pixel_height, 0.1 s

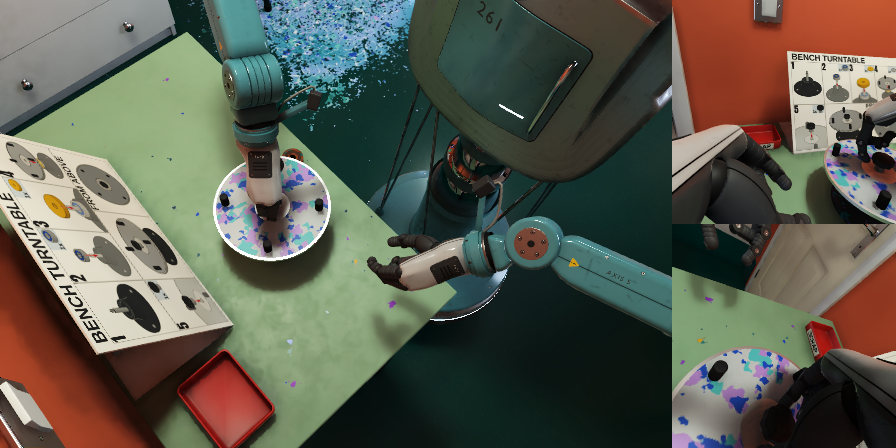R -74 784 400, 0 99 17, 1 17 -99, 26, tips 15 18 125, 15 75 125, 6 44 74. L 106 747 291, -50 71 50, 71 0 70, 17, tips 16 -25 124, 15 -70 126, 7 -44 74. Base. Camera 899, 4 91 41, 100 -4 0

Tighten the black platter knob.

R271197116499463499501t500499500i500500500m500500499 L384251152500500500499t500500500i500500500m500500500 B500500500
